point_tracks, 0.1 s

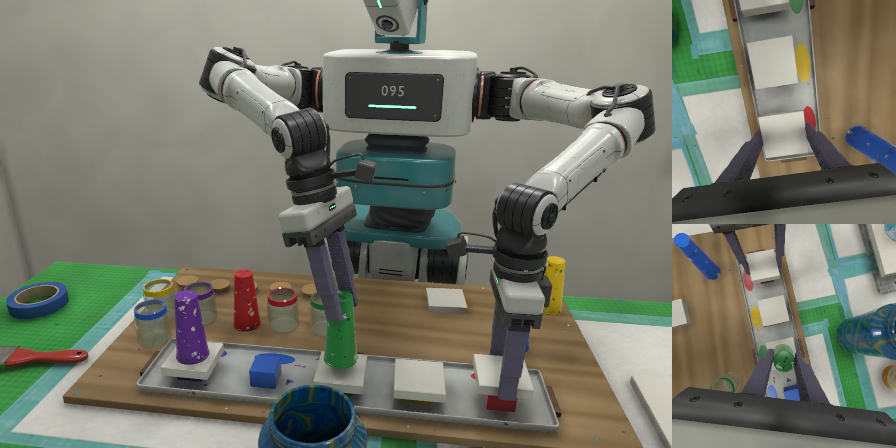R 8 121 762, 22 94 24, -48 32 -81, 37. L 249 221 765, 0 93 37, 14 -37 92, 75. Base. Camera 562, 0 -93 -37
0: (322.1, 228.4, 0.733)
1: (349.5, 295.8, 0.785)
2: (331.3, 313.2, 0.738)
10: (511.8, 300.8, 0.720)
11: (496.7, 351.9, 0.809)
12: (507.1, 392.3, 0.721)
base: (0.000, 0.000, 0.000)

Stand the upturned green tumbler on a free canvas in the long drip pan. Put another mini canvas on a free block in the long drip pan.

0: (322.0, 229.0, 0.733)
1: (348.7, 297.1, 0.783)
2: (332.1, 313.0, 0.741)
10: (511.7, 301.4, 0.721)
11: (496.8, 353.4, 0.807)
12: (506.7, 391.7, 0.723)
